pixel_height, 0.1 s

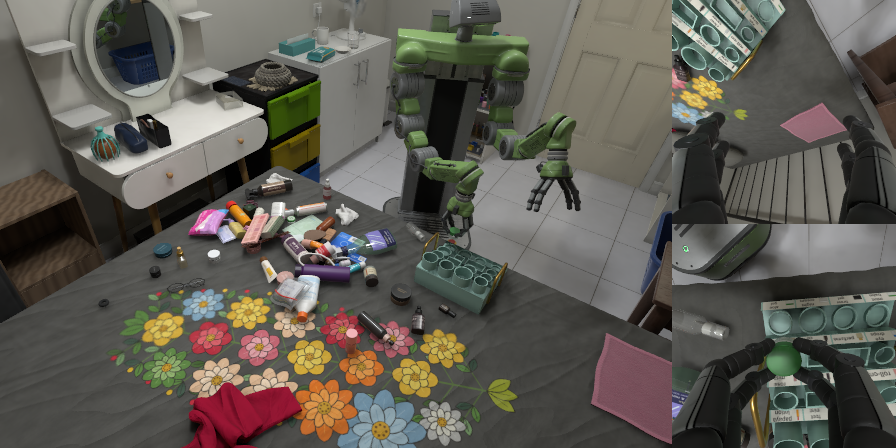R 486 1035 1296, 0 100 0, 77 0 -64, 18, tips 18 -17 146, 18 17 146, -18 17 146, -18 -17 146. L 732 811 1150, 2 87 -49, 98 7 17, 126, tips 18 74 147, 18 -74 147, -18 -74 147, -18 74 147. Base. Camera 1163, 2 62 79, 100 -3 0

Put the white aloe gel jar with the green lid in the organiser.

R452234091501495499485t500507498i502491497m502491497r502508497 L553206352500500500500 B500500500
